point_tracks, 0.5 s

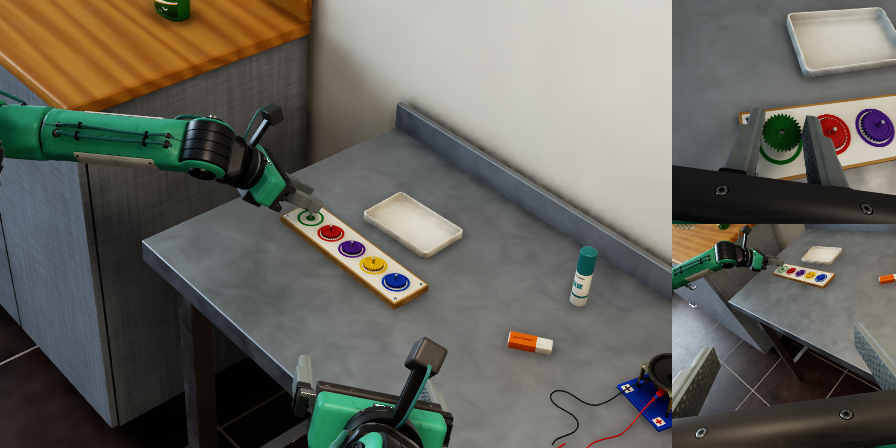R 28 149 1055, -6 -27 96, 97 21 12, 110. L -42 -41 1762, 70 33 64, 39 58 -72, 31. Camera 1093, 3 -79 -61
0: (377.3, 438.6, 0.939)
1: (297.9, 367.7, 1.047)
2: (431.6, 393.8, 1.062)
10: (251.5, 169.4, 1.685)
11: (314.4, 205.9, 1.743)
12: (302.4, 187.7, 1.780)

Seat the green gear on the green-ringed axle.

0: (376.9, 438.8, 0.939)
1: (297.5, 367.8, 1.047)
2: (431.3, 393.7, 1.062)
10: (251.9, 172.7, 1.689)
11: (313.6, 207.3, 1.750)
12: (303.8, 192.5, 1.780)
